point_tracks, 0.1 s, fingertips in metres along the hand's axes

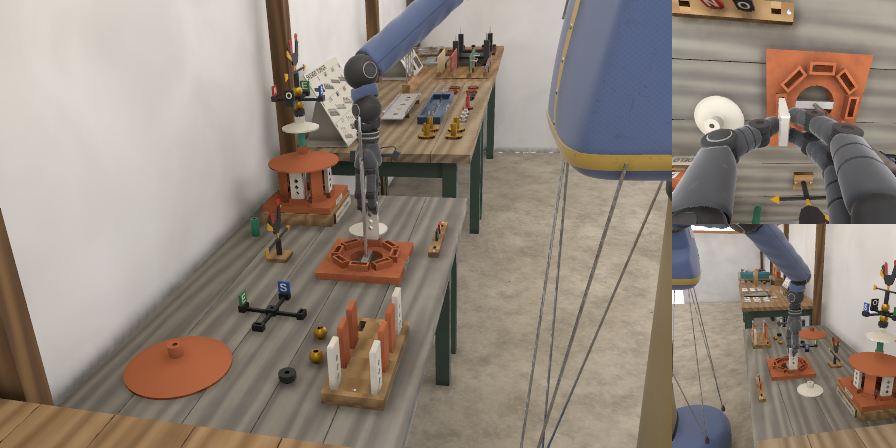R 94 -51 1814, 5 94 32, -29 33 -90, 6, tips 0 -15 176, 15 13 178, -15 14 177. Base. Camera 784, -6 -92 -38
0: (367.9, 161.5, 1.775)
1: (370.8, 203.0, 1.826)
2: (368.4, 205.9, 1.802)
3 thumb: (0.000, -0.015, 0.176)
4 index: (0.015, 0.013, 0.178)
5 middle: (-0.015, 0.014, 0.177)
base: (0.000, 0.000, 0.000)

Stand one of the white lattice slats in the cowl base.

0: (368.2, 163.4, 1.778)
1: (370.6, 205.1, 1.826)
2: (368.8, 207.4, 1.808)
3 thumb: (0.000, 0.002, 0.167)
4 index: (0.015, 0.000, 0.172)
5 middle: (-0.015, 0.000, 0.172)
